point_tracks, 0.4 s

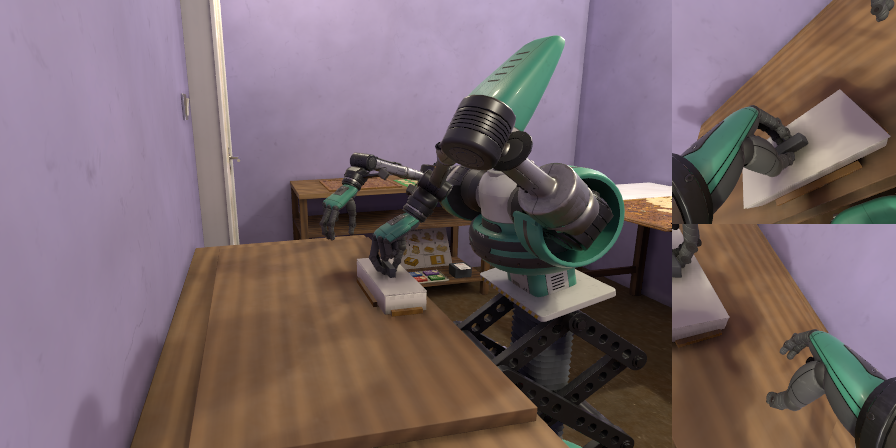R 14 25 1347, 1 97 24, -75 17 -64, 64, tips 15 7 124, 24 86 125, 6 86 125, -10 41 66, -22 39 60. L 124 103 1116, 0 97 23, 98 -5 19, 11, tips 15 -33 124, 24 -58 126, 6 -59 125, -10 -43 56, -22 -42 51. Base. Camera 1282, -3 -97 -24
0: (339.5, 190.6, 1.319)
1: (350.5, 229.1, 1.374)
2: (328.7, 234.3, 1.320)
3: (0.015, 0.007, 0.124)
4: (0.024, 0.086, 0.125)
5: (0.006, 0.086, 0.125)
6: (-0.010, 0.041, 0.066)
7: (-0.022, 0.039, 0.060)
10: (387.8, 217.1, 1.089)
11: (392.9, 265.8, 1.119)
12: (380.6, 266.6, 1.113)
13: (0.015, -0.033, 0.124)
14: (0.024, -0.058, 0.126)
15: (0.006, -0.059, 0.125)
16: (-0.010, -0.043, 0.056)
17: (-0.022, -0.042, 0.051)
base: (0.000, 0.000, 0.000)

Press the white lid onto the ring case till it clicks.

7: (-0.021, 0.039, 0.060)
10: (388.0, 219.6, 1.090)
11: (390.8, 268.2, 1.119)
12: (382.8, 268.8, 1.116)
13: (0.018, -0.054, 0.116)
14: (0.021, -0.047, 0.122)
15: (0.006, -0.050, 0.121)
16: (-0.011, -0.043, 0.056)
17: (-0.021, -0.041, 0.051)
